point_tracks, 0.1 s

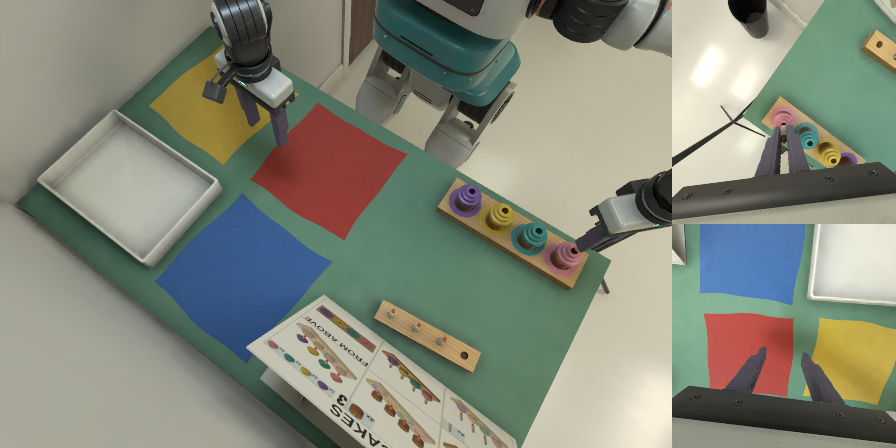R -131 -183 796, -1 36 93, -77 -60 23, 64. L 447 33 730, -1 36 93, -98 16 -7, 11. Base. Camera 1590, 0 -37 -93
0: (256.2, 86.2, 0.684)
1: (282.8, 140.2, 0.787)
2: (251.0, 116.4, 0.806)
10: (634.6, 216.2, 0.618)
11: (580.1, 243.4, 0.729)
12: (596.6, 240.5, 0.731)
base: (0.000, 0.000, 0.000)

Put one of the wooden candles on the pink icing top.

0: (256.2, 86.2, 0.684)
1: (282.9, 140.1, 0.787)
2: (251.0, 116.4, 0.806)
10: (632.8, 217.3, 0.621)
11: (579.6, 244.1, 0.732)
12: (594.5, 241.4, 0.734)
